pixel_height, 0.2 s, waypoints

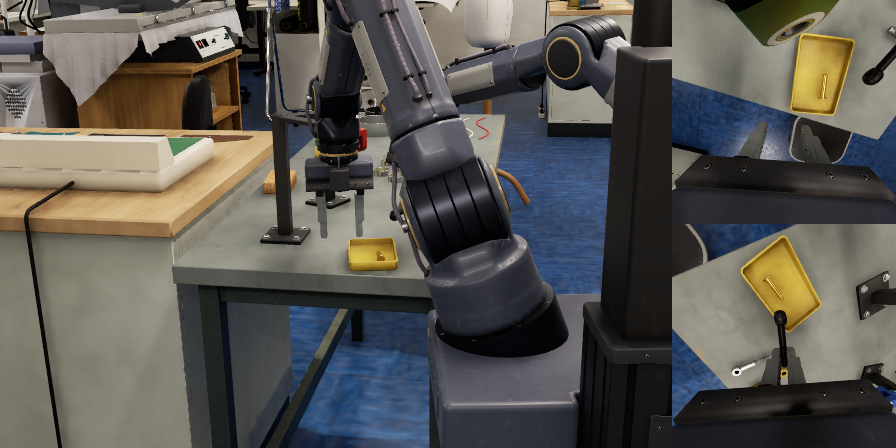R 117 463 1511, -22 96 16, -82 -27 50, 8. L -6 462 1384, 1 100 -3, 100 -1 1, 48. Camera 543, -1 31 95, 100 3 0

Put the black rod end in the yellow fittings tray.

R387213072500500500492 L317223097500500500509
